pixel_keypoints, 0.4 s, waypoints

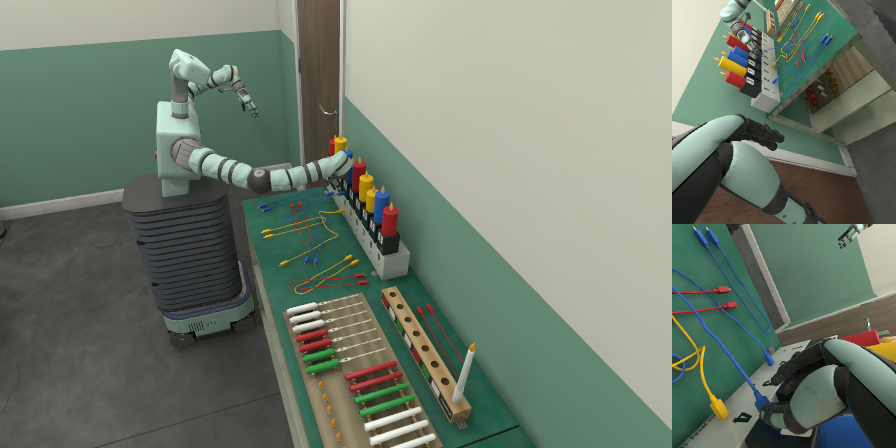R 6 -142 1719, 26 69 68, -44 -54 72, 21, tips 13 23 104, 20 56 106, 5 57 105. L -433 -560 2136, 15 70 70, -68 -44 59, 81, tips 13 10 103, 18 -89 104, 3 -90 105. Base. Camera 1076, 0 -80 -60

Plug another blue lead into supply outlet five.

R487408497496449493493441495t500500500i500499500m500500500 L406300500408328500419337500
